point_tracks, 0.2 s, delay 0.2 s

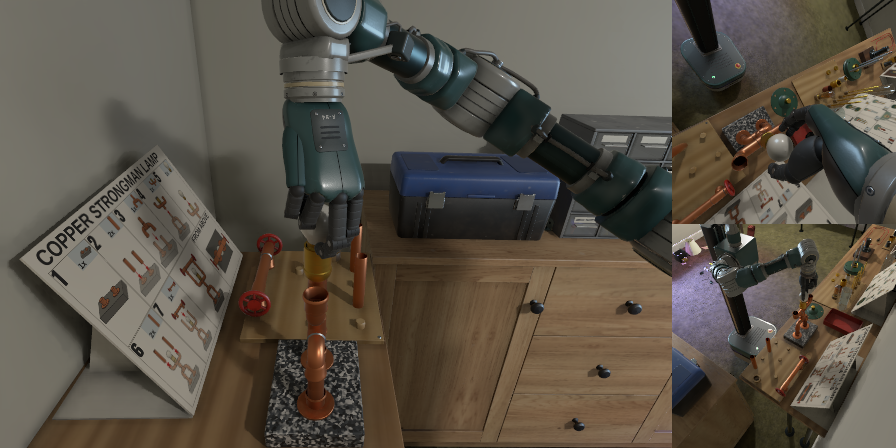R -20 -4 469, -25 63 73, 37 76 -53, 54, tips 15 12 125, 24 81 125, 6 81 125, -10 40 66, -21 39 59. Base. Camera 1327, 3 -88 -46
0: (345.9, 138.4, 0.381)
1: (307.0, 196.4, 0.488)
2: (329.0, 244.8, 0.450)
3: (0.015, 0.012, 0.125)
4: (0.024, 0.081, 0.125)
5: (0.006, 0.081, 0.125)
6: (-0.010, 0.040, 0.066)
7: (-0.021, 0.039, 0.059)
base: (0.000, 0.000, 0.000)

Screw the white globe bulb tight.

0: (368.8, 128.6, 0.418)
1: (290.5, 204.2, 0.469)
2: (346.1, 234.0, 0.474)
5: (0.006, 0.080, 0.125)
